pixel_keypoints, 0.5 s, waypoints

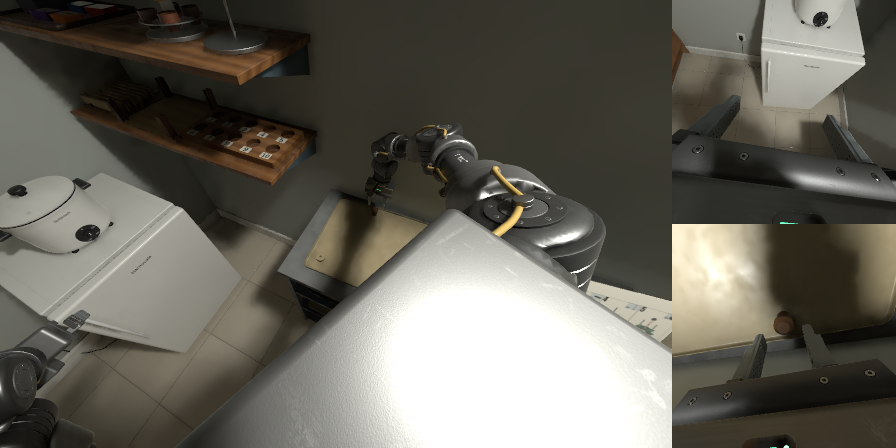R 177 -90 977, 0 59 81, -93 -29 21, 49. L -546 226 423, -61 10 79, 54 -68 50, 110. Base. Head -41 54. Camera 812, 0 -59 -81

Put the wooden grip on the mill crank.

R541450535 L179716500 B500500500
